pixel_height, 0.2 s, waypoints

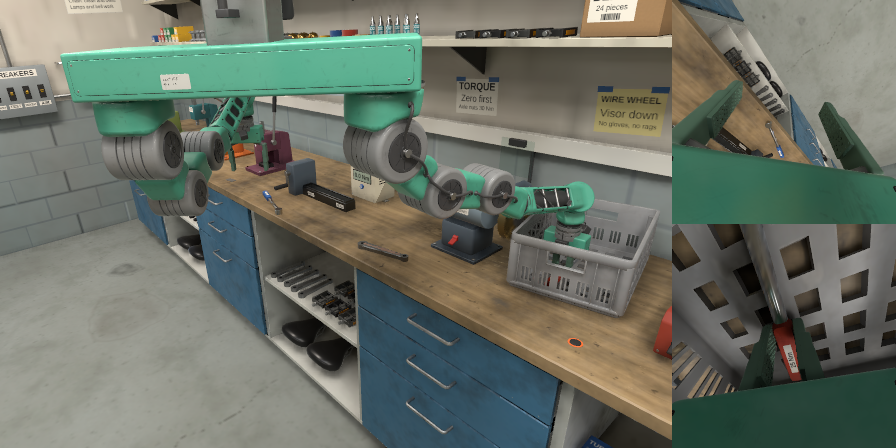R 623 712 1158, 0 100 0, 70 0 -71, 23. L -318 436 1500, 0 100 0, -99 0 13, 104. Base. Camera 731, -2 41 91, 100 5 0

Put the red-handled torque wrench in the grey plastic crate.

R560274020500500500518 L249166294
